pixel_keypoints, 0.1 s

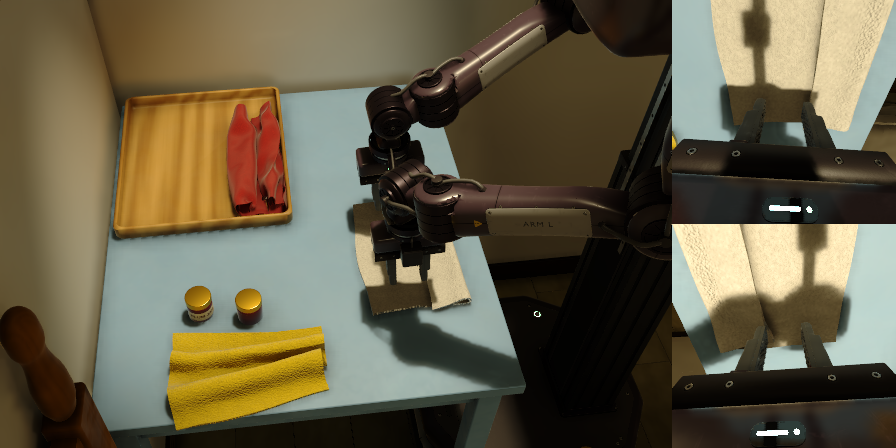R 99 -42 1357, 7 65 75, -99 14 -2, 37. L 119 83 1247, 8 65 75, 99 -14 2, 40. Base. Camera 1039, 0 -66 -75

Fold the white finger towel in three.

R551404504562474504534478502 L568507512579573512548579510 B500500500
